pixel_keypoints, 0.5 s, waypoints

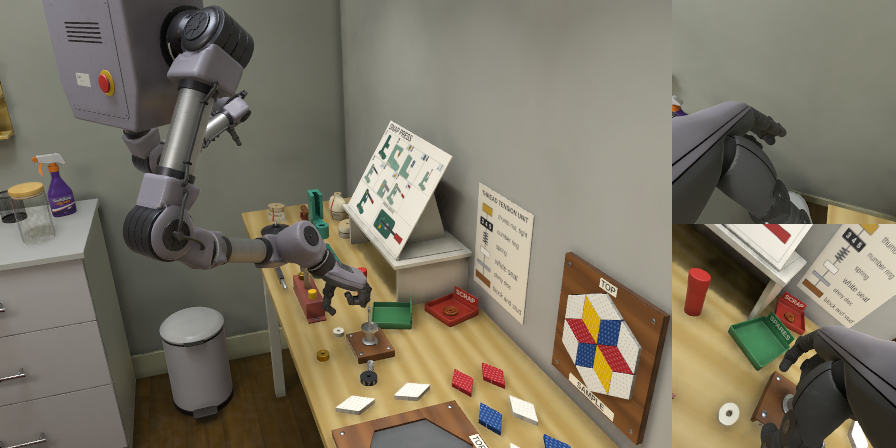R 29 193 1304, 5 92 40, 96 -15 24, 40, tips 15 9 118, 24 85 121, 5 44 74, -11 40 66, -27 37 59. L -364 -281 1898, 24 71 66, 78 27 -56, 96, tips 15 12 123, 26 -105 124, 5 -106 125, -16 -106 122, -40 -102 103. Camera 779, -4 -92 -40

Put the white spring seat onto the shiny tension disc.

R500589536493657536511652533t500512490i499487488m500500500r500500500l501500500 L376327500402377500379368500
